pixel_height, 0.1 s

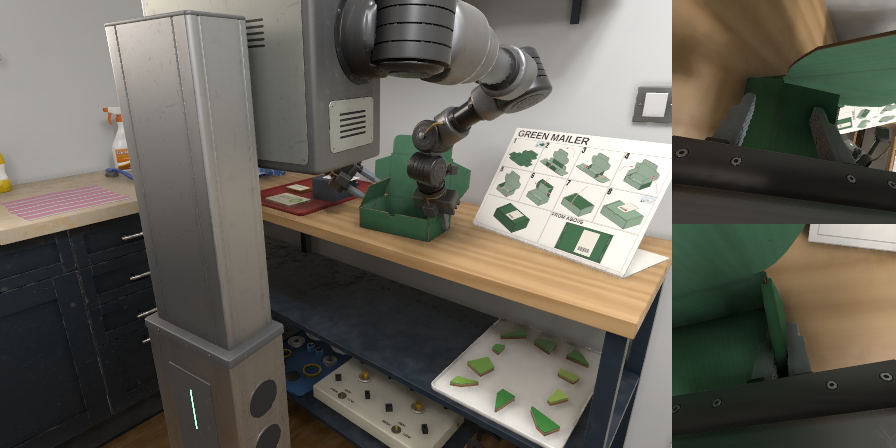R 284 404 1142, 33 84 43, 79 0 -61, 9. L 99 340 1285, 83 56 0, 51 -76 -39, 62. Base. Camera 429, -1 33 94, 100 3 0

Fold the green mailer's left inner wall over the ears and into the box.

R441226016504501497491 L376193079508500509499 B500500500
